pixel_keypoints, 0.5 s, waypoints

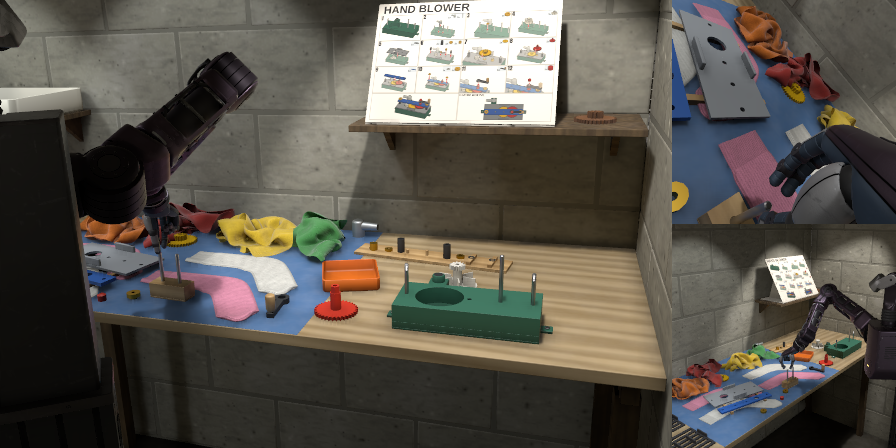R -382 47 1483, 4 96 29, -4 -29 96, 20, tips 12 23 105, 20 56 105, 5 56 105, -9 34 55, -18 33 50. Base. Camera 579, -4 -96 -29

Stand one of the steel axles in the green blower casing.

R319471506323554508326547504t500500499i500500500m500500500l500500500 B500500500
